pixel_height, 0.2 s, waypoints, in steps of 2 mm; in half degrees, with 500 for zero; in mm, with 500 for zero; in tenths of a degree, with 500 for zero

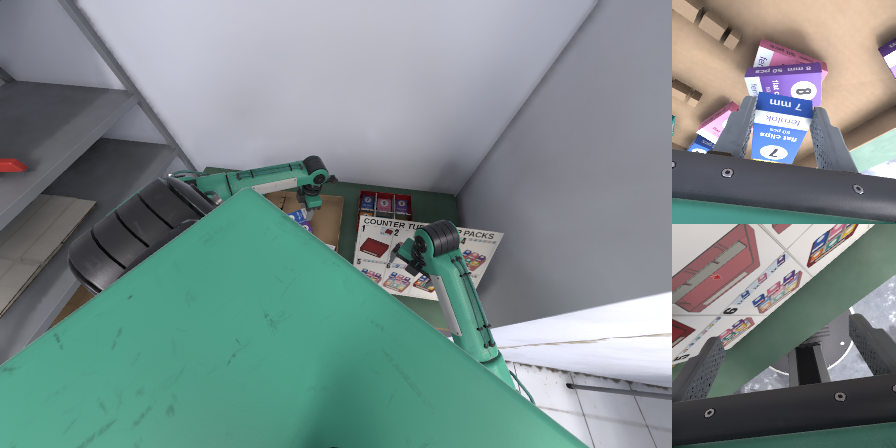R 221 647 228, 0 100 0, 77 0 -64, 110. L -115 717 491, -23 97 -9, 38 0 -92, 48. Base. Camera 1657, 0 85 52, 100 0 0

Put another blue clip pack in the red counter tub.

R409270505500500500500 L316208471501540497490 B500500500
